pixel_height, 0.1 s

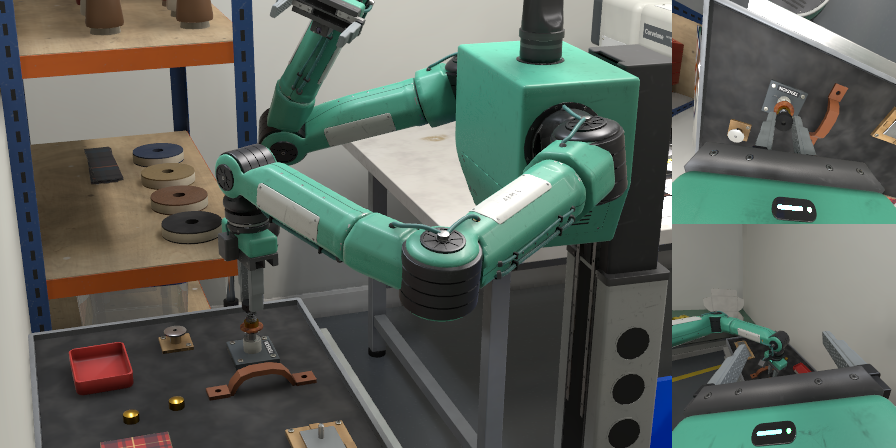R -47 340 1754, -33 11 -94, -89 -36 27, 110. L -137 717 1510, 0 100 0, 46 0 -89, 24. Camera 817, 0 37 93, 100 1 0

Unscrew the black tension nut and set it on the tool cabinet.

R308024476500500500500 L251298100501443499489
